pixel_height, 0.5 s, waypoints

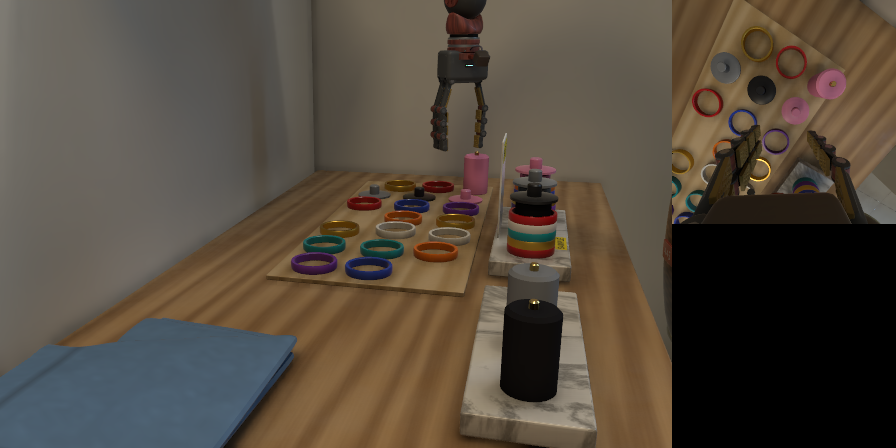R 253 228 1425, 0 100 -2, 95 1 32, 73. Base. Camera 372, 0 27 96, 100 1 0

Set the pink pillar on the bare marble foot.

R477136133502479500500 B500500500
